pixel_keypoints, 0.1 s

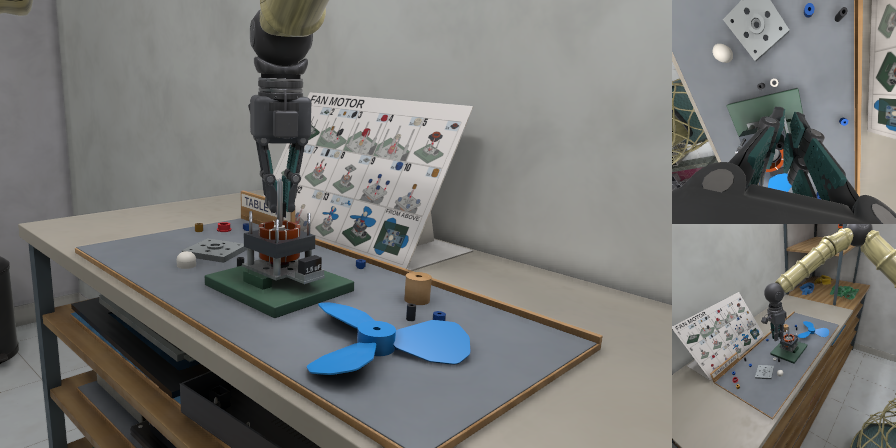R -83 -40 899, -3 97 25, 96 -4 27, 11. Camera 326, 3 -97 -26

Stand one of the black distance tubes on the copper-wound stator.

R444349503434470503451469502
